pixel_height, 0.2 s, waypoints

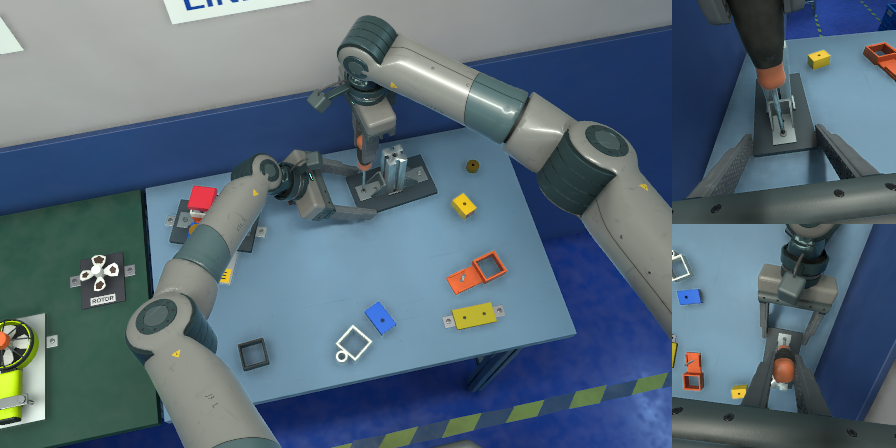R 26 941 600, 0 100 0, -36 0 93, 27. L 17 1105 599, 70 67 24, 33 0 -95, 94. Base. Camera 1123, -3 90 43, 100 3 0

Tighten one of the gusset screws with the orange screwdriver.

R364149178500576500490 L359191020500500500494 B500500500
